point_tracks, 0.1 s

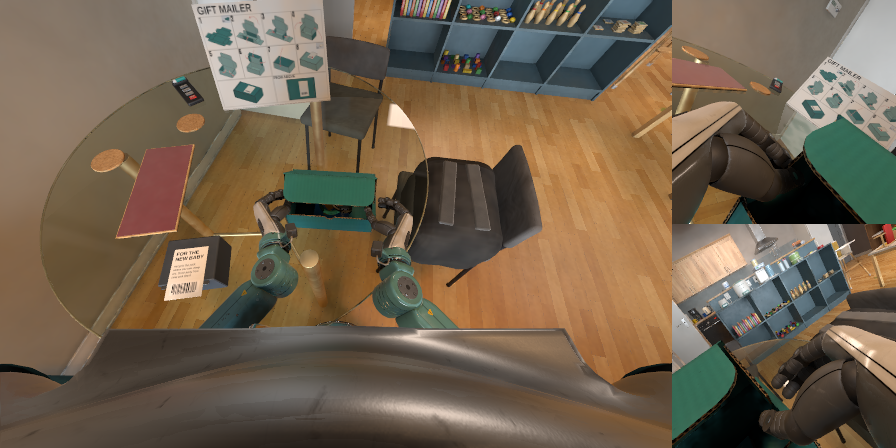R 98 -41 547, -50 -56 66, 85 -47 25, 25, tips 15 27 124, 21 67 125, 4 66 125. L -120 -73 565, 44 -61 66, 89 41 -21, 0, tips 18 -43 124, 18 -56 125, 3 -56 125. Base. Head 0 62. Camera 564, 0 -47 -88
0: (410.5, 235.7, 0.468)
1: (367.6, 210.3, 0.542)
2: (382.3, 202.1, 0.553)
3: (0.015, 0.027, 0.124)
4: (0.021, 0.067, 0.125)
5: (0.004, 0.066, 0.125)
10: (255.4, 223.1, 0.486)
11: (290.7, 195.8, 0.563)
12: (284.1, 192.7, 0.567)
13: (0.018, -0.043, 0.124)
14: (0.018, -0.056, 0.125)
15: (0.003, -0.056, 0.125)
base: (0.000, 0.000, 0.000)
head: (-0.001, 1.080)

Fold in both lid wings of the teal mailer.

0: (424.7, 236.9, 0.457)
1: (375.8, 214.2, 0.529)
2: (392.7, 203.2, 0.543)
3: (0.015, 0.021, 0.124)
4: (0.021, 0.072, 0.125)
5: (0.004, 0.073, 0.125)
10: (255.8, 223.3, 0.488)
11: (291.5, 196.8, 0.566)
12: (284.9, 193.7, 0.571)
13: (0.021, -0.071, 0.110)
14: (0.020, -0.037, 0.117)
15: (0.005, -0.044, 0.120)
